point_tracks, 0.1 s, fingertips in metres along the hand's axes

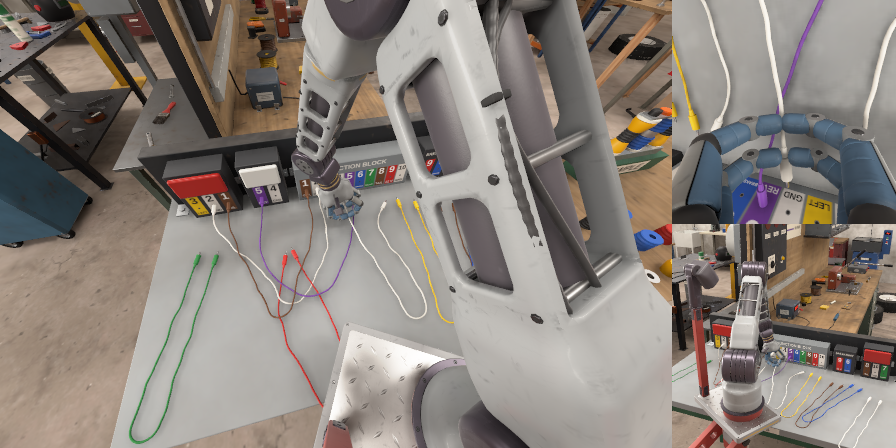R 36 -37 703, 34 47 82, -92 34 18, 0, tips 18 -7 131, 18 5 130, -18 11 129, -18 -10 129. Base. Head 16 55. Camera 594, 0 -57 -82
0: (333.3, 188.4, 0.605)
1: (349.4, 210.1, 0.701)
2: (343.4, 212.3, 0.705)
3 thumb: (0.018, -0.007, 0.131)
4 index: (0.018, 0.005, 0.130)
5 middle: (-0.018, 0.011, 0.129)
6 ring: (-0.018, -0.010, 0.129)
base: (0.000, 0.000, 0.000)
head: (0.282, 0.962)

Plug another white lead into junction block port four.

0: (332.6, 185.9, 0.612)
1: (348.6, 208.1, 0.707)
2: (342.7, 210.3, 0.711)
3 thumb: (0.018, 0.011, 0.115)
4 index: (0.018, -0.022, 0.107)
5 middle: (-0.018, -0.015, 0.109)
6 ring: (-0.018, 0.016, 0.109)
